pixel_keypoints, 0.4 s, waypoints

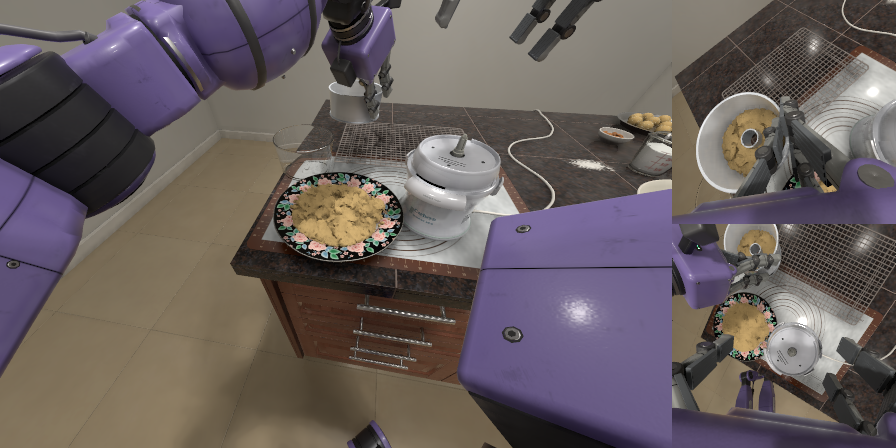R 203 -255 308, -22 52 83, 97 5 23, 128. L 89 -274 488, 38 15 91, 77 50 -40, 5. Camera 1261, 0 -69 -72

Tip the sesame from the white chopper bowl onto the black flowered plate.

R744081499600202499687240500 L521230411542309434535305429
